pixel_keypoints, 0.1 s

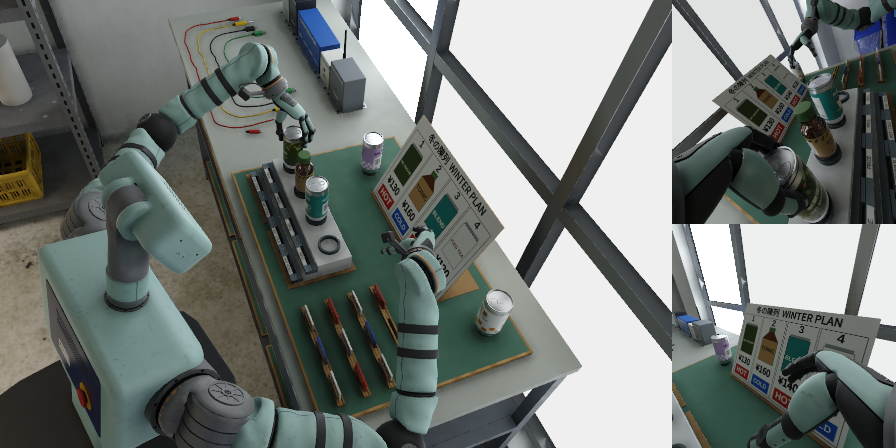R 138 35 1157, -46 -1 89, 80 -45 41, 76, tips 13 -5 104, 18 84 105, 4 83 106. L -107 -208 1364, -8 79 61, -95 -24 19, 48, tips 12 -12 104, 17 -74 107, 3 -71 105. Base. Camera 1089, 4 -63 -78

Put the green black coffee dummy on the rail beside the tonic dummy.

R603529498548543497584509499t500498500i500502500m500503500 L457305501446370500466377502t499490499i500499500m501508499
